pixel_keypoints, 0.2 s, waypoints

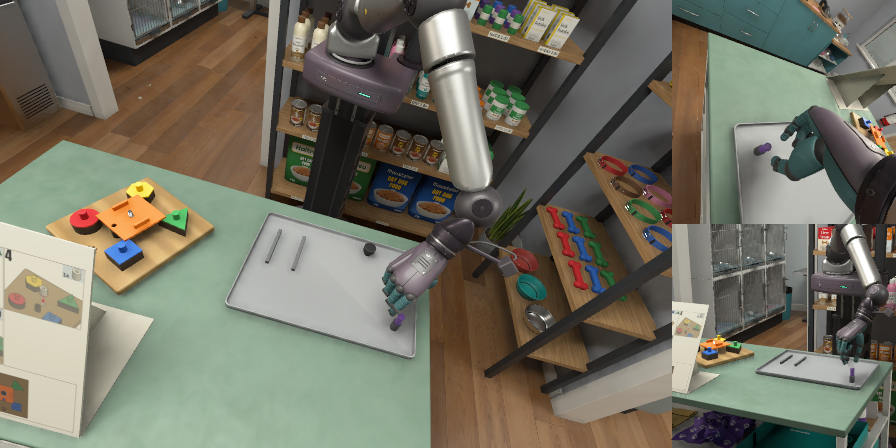R 128 159 660, -21 66 72, -74 38 -56, 16, tips 15 25 124, 15 69 125, 6 43 75, -10 40 66, -21 39 59. Base. Camera 633, 21 -66 -72

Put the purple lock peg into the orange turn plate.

R588579511569622507559634512t500500499i500500500m500500500r500500500l500500500 B500500500
